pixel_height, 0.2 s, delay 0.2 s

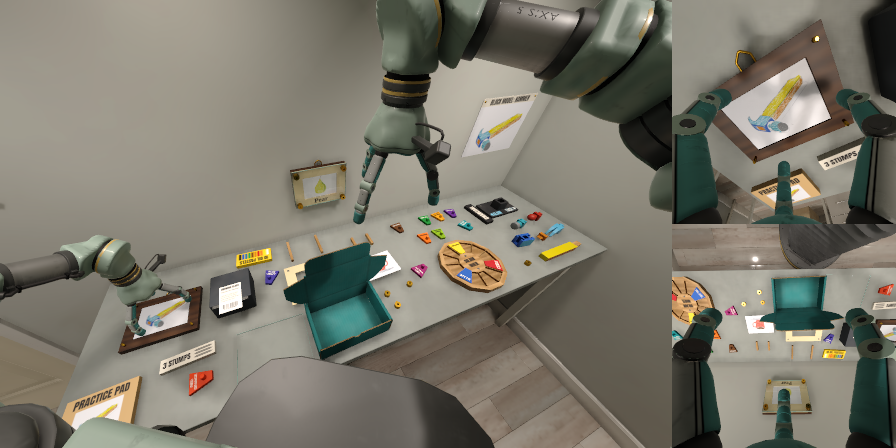R 90 231 335, 0 100 0, -98 0 18, 142, tips 0 -82 147, 71 41 147, -71 41 147. L -522 631 328, 0 100 0, 94 0 35, 128, tips 0 71 147, 62 -36 147, -63 -36 147. Base. Camera 695, 0 67 74, 100 0 0

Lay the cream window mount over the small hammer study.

R385193464500500500500 L163293115500476500473t500491500i485509500m515509500 B500500500
